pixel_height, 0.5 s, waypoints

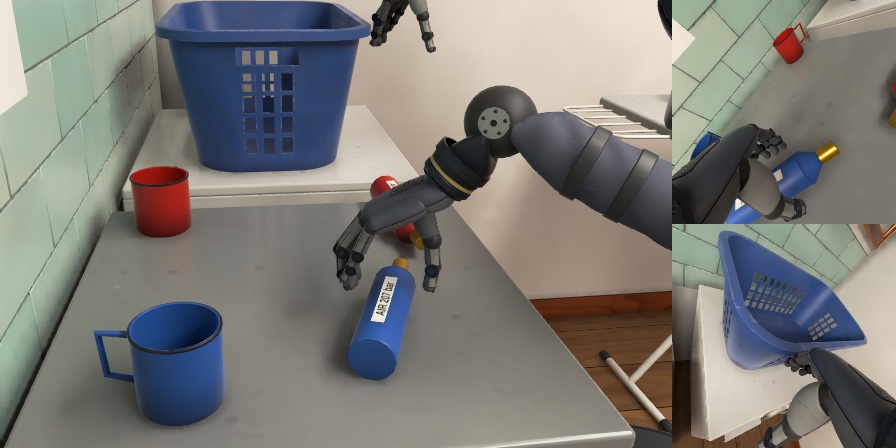R 123 172 1221, 0 100 0, -80 0 60, 96, tips 15 -12 123, 21 106 124, 4 106 125, -13 107 122, -28 104 102. L 70 364 679, 0 100 -4, 98 0 -22, 74, tips 15 -3 125, 21 -91 126, 4 -92 125, -12 -92 122, -28 -94 108. Camera 413, 1 40 92, 100 -1 0

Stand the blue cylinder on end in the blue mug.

R401041242 L390293026500500500487t500495500i500507500m500510500r500510500l500511502
